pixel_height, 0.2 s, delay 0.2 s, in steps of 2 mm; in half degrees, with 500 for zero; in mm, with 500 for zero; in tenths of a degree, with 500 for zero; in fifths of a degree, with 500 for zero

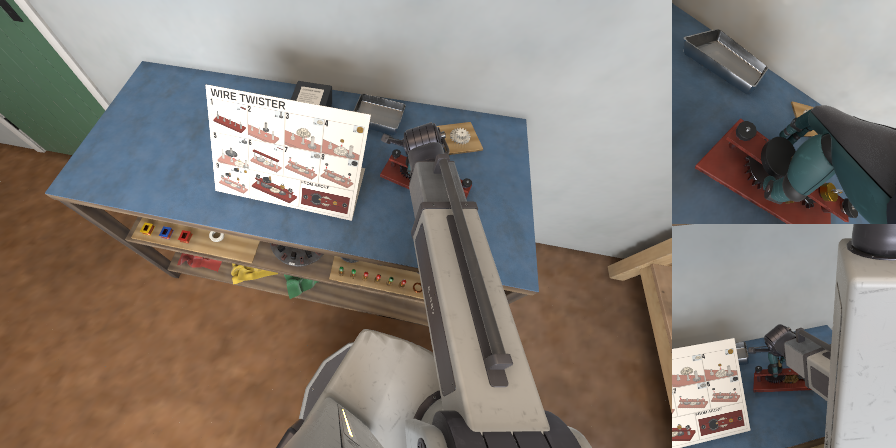R 233 747 585, 1 100 0, 48 0 88, 58, tips 15 12 122, 23 86 123, 6 84 123, -9 32 78, -18 32 70. Base. Head 34 63. Camera 1663, 0 89 45, 100 0 0

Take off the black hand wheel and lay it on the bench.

R415160458501499500491t500502500i500493500m500492500r500500499l500500501 B500500500
